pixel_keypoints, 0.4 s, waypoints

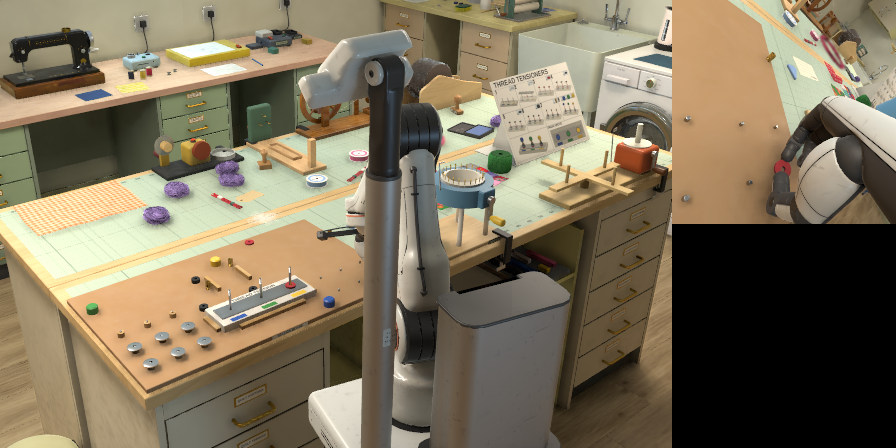R 101 127 2030, 21 85 48, 3 -49 87, 7, tips 24 45 155, 25 85 157, 9 62 105, -14 57 93, -31 55 84. Base. Camera 1042, 0 -89 -45

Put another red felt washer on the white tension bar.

R529511499538573501538567498t501511495i502489495m500500492r500500493l502502494 B500500500
